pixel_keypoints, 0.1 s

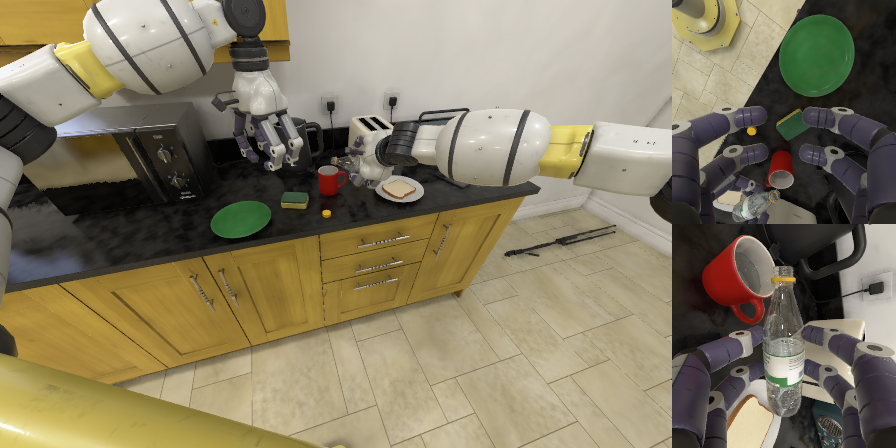R 95 -230 915, -23 -9 97, 10 -99 -7, 51, tips 29 -38 234, 29 39 234, -29 38 234, -29 -39 234. L -195 -183 704, 0 75 66, -75 -43 50, 45, tips 29 36 211, 29 -35 211, -29 -35 211, -29 35 211. Camera 1449, 0 -76 -66

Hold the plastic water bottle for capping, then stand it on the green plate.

R537404503521421499524401502t500520494i500472491m500472491r500528491 L426345500427402503442413497t500500500i500500500m500500500r500500500
